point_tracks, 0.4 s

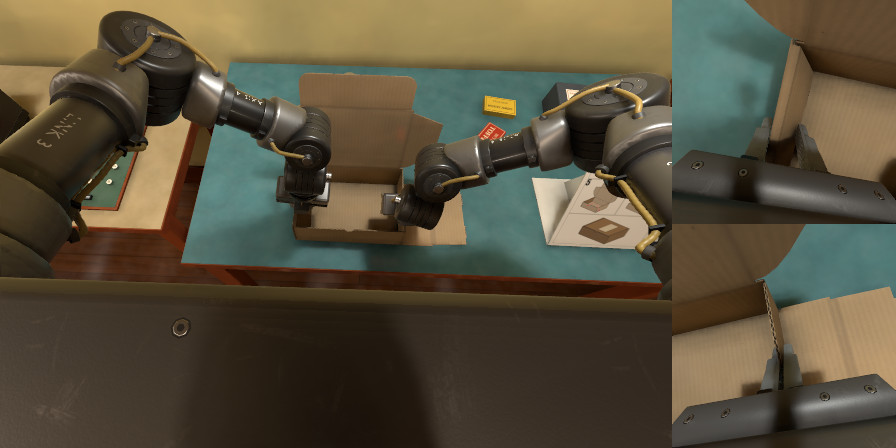R 159 -50 807, 3 -9 100, 100 4 -2, 2. L -83 -50 789, -13 19 97, 99 10 12, 33. Base. Camera 746, 0 -40 -92
0: (408.3, 204.3, 0.687)
1: (394.2, 202.6, 0.807)
2: (403.2, 203.0, 0.806)
10: (302.6, 187.6, 0.672)
11: (311.7, 203.5, 0.792)
12: (289.9, 201.1, 0.786)
base: (0.000, 0.000, 0.000)

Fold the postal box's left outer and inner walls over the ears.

0: (407.9, 205.6, 0.691)
1: (394.1, 202.9, 0.810)
2: (402.3, 203.2, 0.810)
10: (297.8, 194.1, 0.675)
11: (306.1, 204.0, 0.796)
12: (289.6, 202.4, 0.792)
